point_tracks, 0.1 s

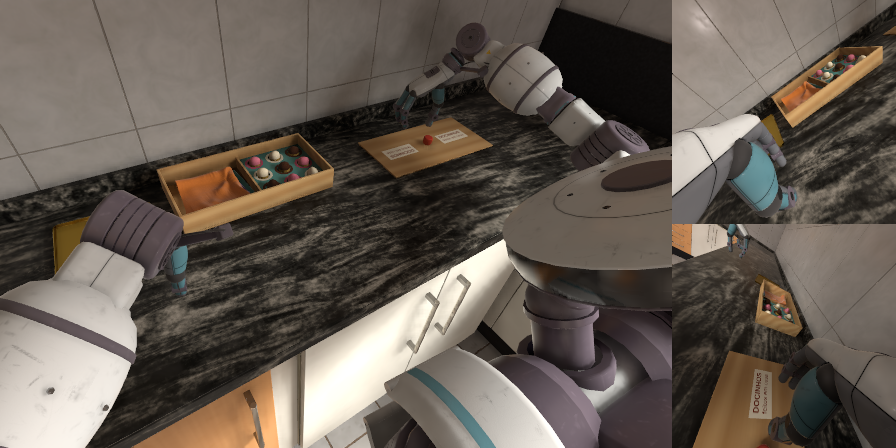R 245 -313 1149, -8 72 69, -99 5 -16, 58, tips 21 19 153, 34 97 155, 9 97 155. L -283 90 672, -7 71 70, 47 64 -61, 21, tips 21 -29 153, 22 -87 155, 8 -54 93. Base. Camera 662, 7 -72 -70
0: (425.6, 81.2, 1.066)
1: (428.1, 119.8, 1.155)
2: (403.6, 119.9, 1.142)
3: (0.021, 0.019, 0.153)
4: (0.034, 0.097, 0.155)
5: (0.009, 0.097, 0.155)
10: (157.7, 225.9, 0.588)
11: (177.6, 282.3, 0.659)
12: (172.6, 265.5, 0.684)
13: (0.021, -0.029, 0.153)
14: (0.022, -0.087, 0.155)
15: (0.008, -0.054, 0.093)
base: (0.000, 0.000, 0.000)

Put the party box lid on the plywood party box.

0: (437.2, 83.3, 1.090)
1: (439.0, 121.0, 1.179)
2: (415.1, 121.2, 1.167)
5: (0.009, 0.097, 0.154)
10: (157.7, 225.4, 0.588)
11: (177.6, 281.9, 0.659)
12: (172.6, 265.1, 0.684)
13: (0.021, -0.030, 0.153)
